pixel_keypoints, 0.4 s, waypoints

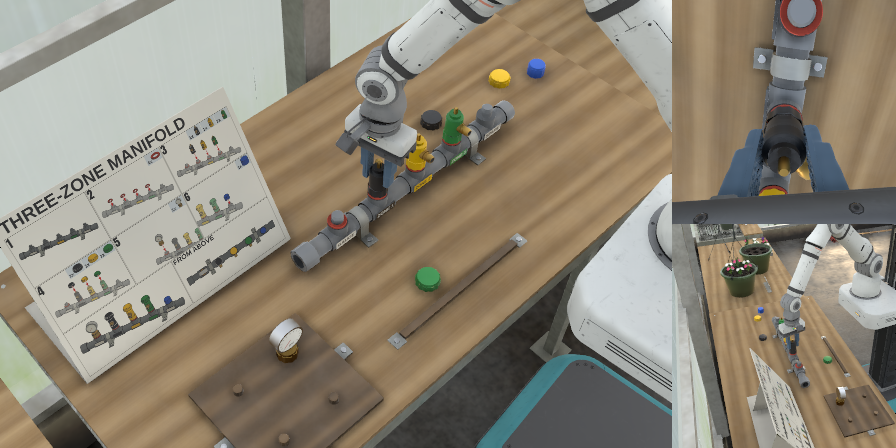R 72 -85 1474, 0 62 78, -82 -45 36, 31. Base. Camera 1228, 0 -61 -79

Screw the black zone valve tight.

R545351500543438498541411503 B500500500
